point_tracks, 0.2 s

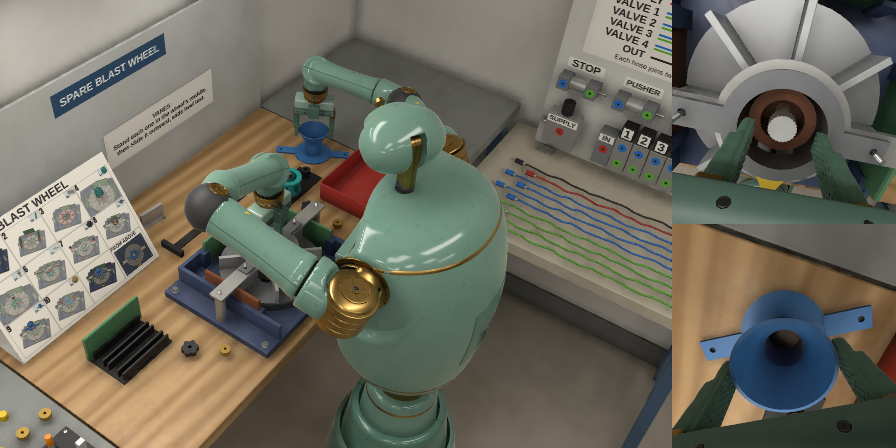R -65 -267 2292, -6 73 68, 100 9 -1, 87. L -158 33 1884, -4 73 68, 57 -55 62, 54. Base. Camera 1438, 5 -73 -69
0: (314.1, 96.3, 2.211)
1: (294.2, 129.4, 2.293)
2: (331.0, 132.6, 2.292)
10: (268.1, 199.3, 1.802)
11: (278.2, 228.5, 1.907)
12: (259.1, 245.8, 1.862)
base: (0.000, 0.000, 0.000)

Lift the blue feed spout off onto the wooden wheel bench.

0: (314.1, 96.4, 2.210)
1: (292.0, 129.2, 2.293)
2: (333.3, 132.8, 2.291)
10: (269.6, 204.5, 1.809)
11: (279.1, 233.2, 1.914)
12: (260.0, 250.5, 1.868)
